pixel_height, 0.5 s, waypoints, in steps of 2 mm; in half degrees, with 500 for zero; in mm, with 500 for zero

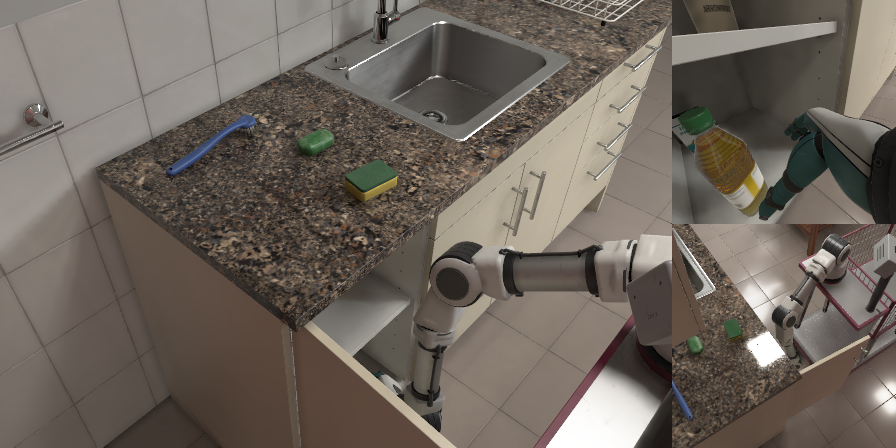R 60 1368 850, -65 75 16, 23 0 97, 96, tips 16 -13 123, 21 106 124, 4 106 126, -13 107 122. Camera 1728, 0 68 74, 100 0 0

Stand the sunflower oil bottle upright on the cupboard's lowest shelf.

R382401186500503500500t500499500i500500500m500500500r500500500
